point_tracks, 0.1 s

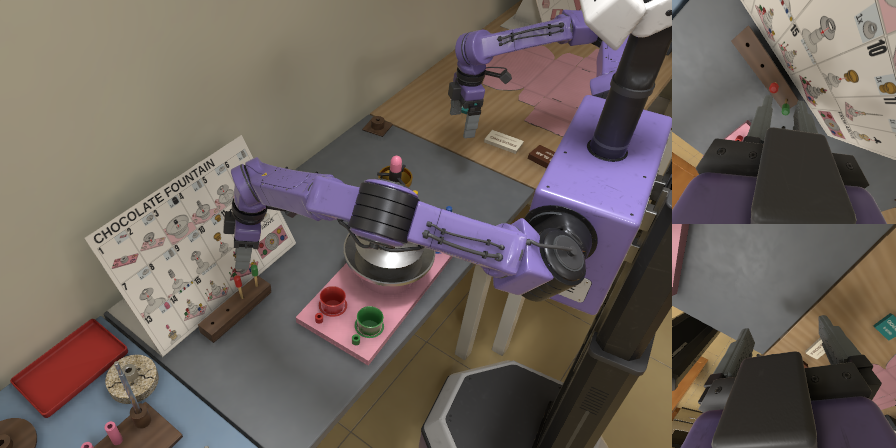R 329 -266 1606, 0 71 70, -20 -69 70, 94. L -198 69 1308, -20 71 67, -10 -70 71, 33. Base. Camera 1116, 0 -71 -71
0: (468.5, 80.2, 1.521)
1: (469.2, 133.4, 1.566)
2: (454.2, 108.2, 1.645)
10: (247.4, 214.5, 1.228)
11: (241.5, 246.3, 1.327)
12: (241.4, 264.7, 1.290)
base: (0.000, 0.000, 0.000)

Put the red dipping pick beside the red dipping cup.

0: (468.4, 80.1, 1.521)
1: (469.1, 133.3, 1.566)
2: (454.1, 108.1, 1.646)
10: (240.2, 226.1, 1.226)
11: (234.0, 258.0, 1.324)
12: (235.1, 276.5, 1.286)
